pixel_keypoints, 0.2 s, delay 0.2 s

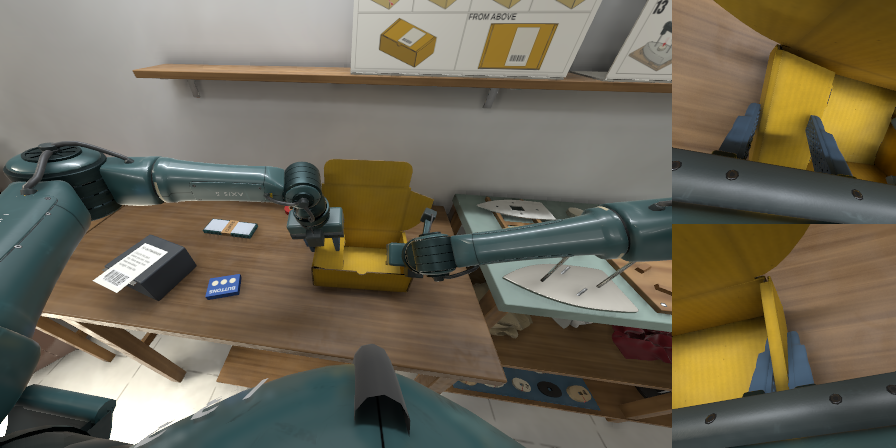R 171 84 575, 5 17 99, 100 6 -6, 9. L -27 53 544, 14 56 82, 99 -5 -13, 49. Base. Head 8 42. Camera 473, 0 -74 -67

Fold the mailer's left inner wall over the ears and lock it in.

R578553518560552514568553515 L485507519499534544476532530 B500500500
